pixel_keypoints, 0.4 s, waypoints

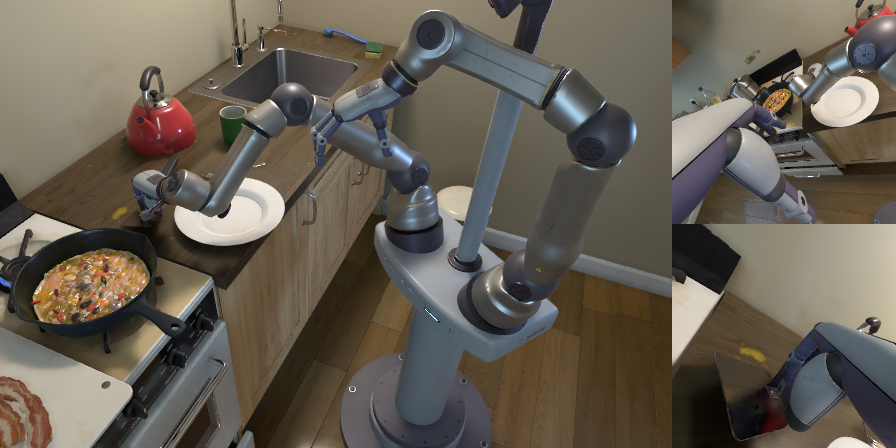R -478 -43 1290, -33 50 80, -65 -74 20, 0, tips 24 49 88, 22 51 136, 6 36 98, -11 31 88. L 32 -137 950, -4 76 65, 100 -1 7, 106, tips 17 12 136, 28 -115 137, 6 -116 138, -18 -116 134. Camera 840, 4 -76 -65

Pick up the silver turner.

R308420476t500501501i500501500m500500500r500500500 L521299500550389500483389500
